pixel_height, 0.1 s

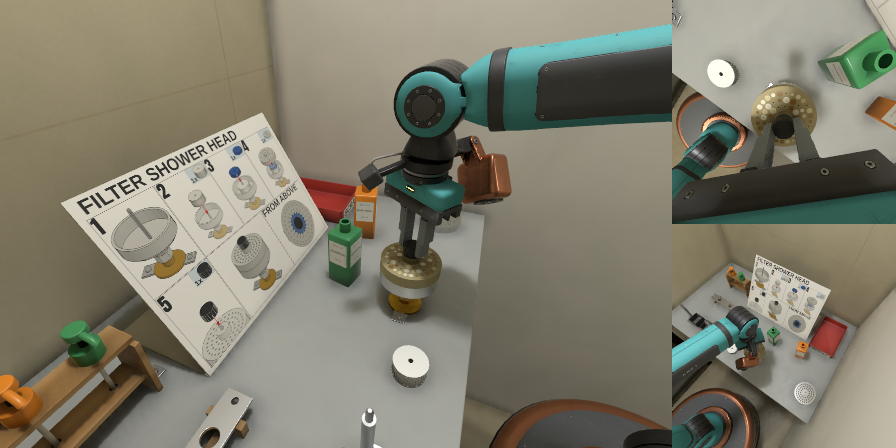R 122 323 424, 0 100 0, -54 0 84, 26. Camera 458, -1 56 83, 100 1 0

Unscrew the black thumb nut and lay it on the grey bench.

R413242135500436500474
